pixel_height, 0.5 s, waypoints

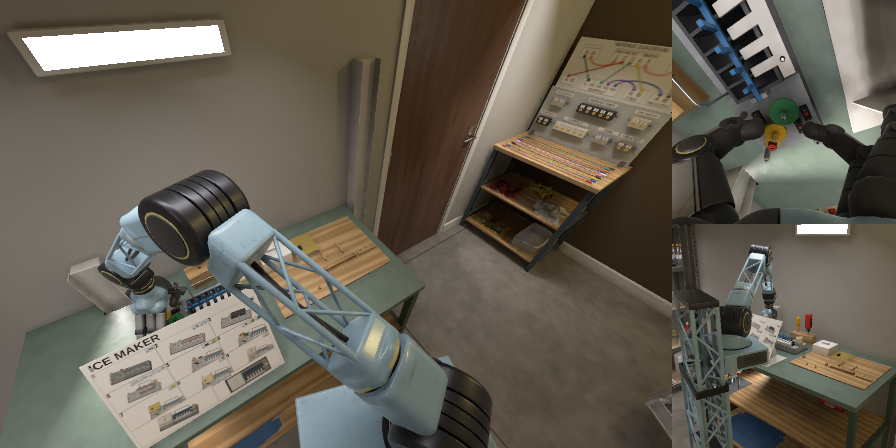R -560 821 421, -2 100 2, 7 2 -100, 47, tips 0 -36 158, 30 124 157, 0 34 160, -30 125 157. Base. Camera 927, 0 69 73, 100 0 0

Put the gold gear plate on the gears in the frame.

R170314106500500500605t500444518i500467521m500556518r500467521 B500500500
